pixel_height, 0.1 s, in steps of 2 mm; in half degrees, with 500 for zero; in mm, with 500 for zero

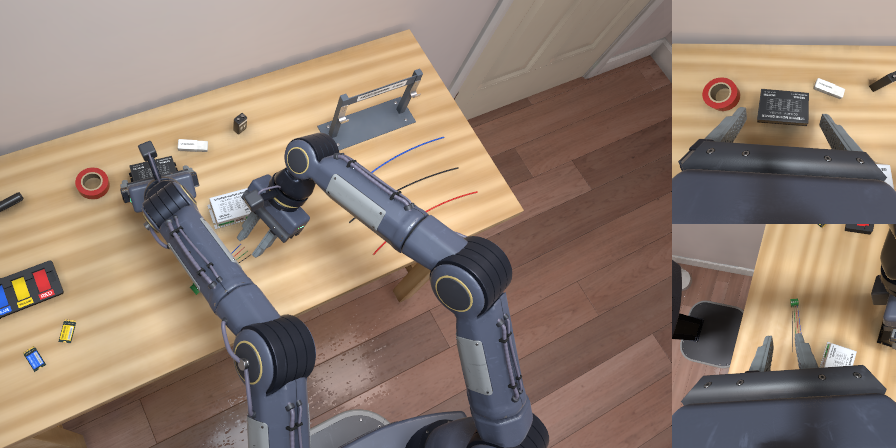R 27 1045 399, -37 86 -36, -69 0 72, 31. L -161 1110 544, -23 76 61, 94 0 35, 107. Camera 1956, 16 91 39, 99 -17 0

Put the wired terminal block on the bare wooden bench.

R251241456500500500500 L156177439500500500500
